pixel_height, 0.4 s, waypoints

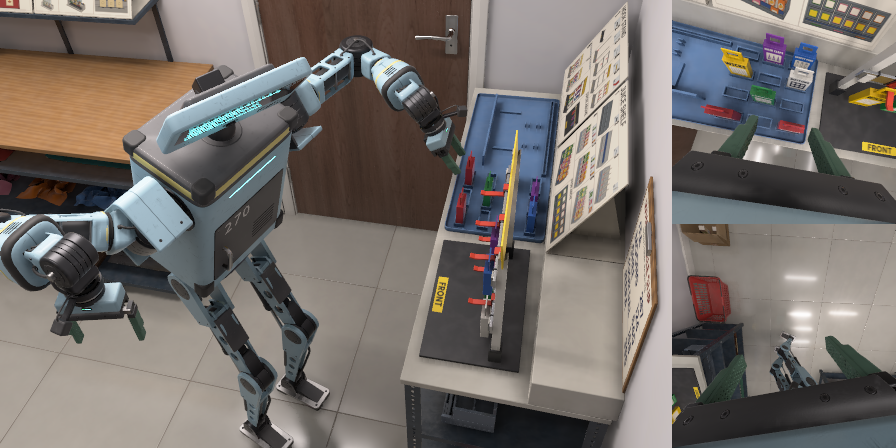R -528 1013 772, -1 100 0, -100 -1 1, 110. L 218 1250 1477, 49 86 -14, -28 0 -96, 70. Base. Camera 1448, -7 70 71, 100 10 0

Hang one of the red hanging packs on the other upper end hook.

R109333435500500500500 L456143145501500500500
